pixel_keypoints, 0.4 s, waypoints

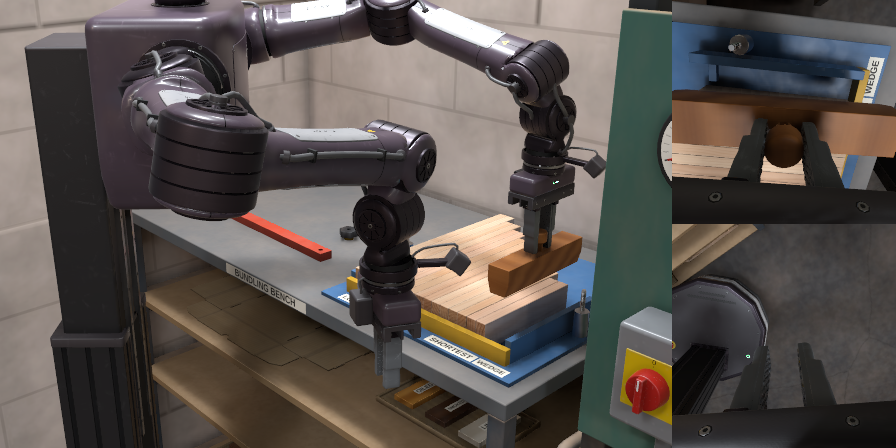R 64 185 1059, 1 93 36, 26 34 -90, 22. L 322 29 1345, 1 93 36, -74 25 -62, 27. Base. Camera 685, -1 -93 -36

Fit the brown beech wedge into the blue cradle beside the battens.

R551588501 L705453505696560511704555498 B500500500
